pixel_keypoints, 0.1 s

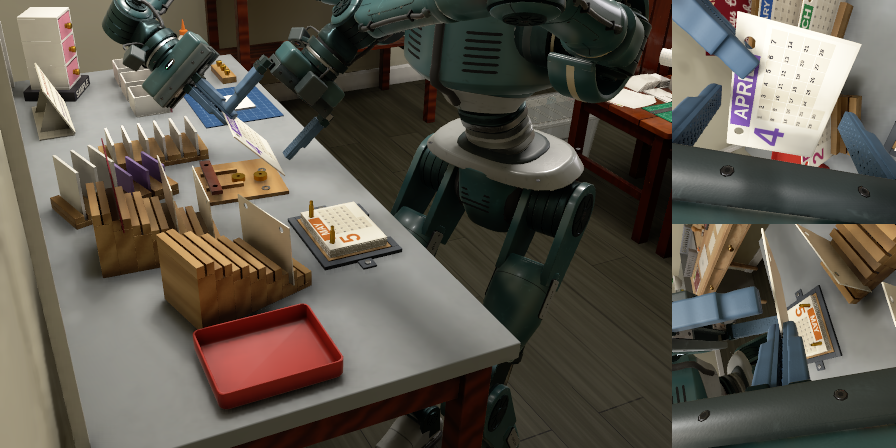R -164 -163 1147, 72 69 -3, -68 71 18, 1. L -110 -142 1140, -68 71 18, 68 51 53, 110. Base. Camera 1464, 0 -86 -51

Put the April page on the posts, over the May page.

R334254500394330500387342500 L472277503450403503385329503 B500500500
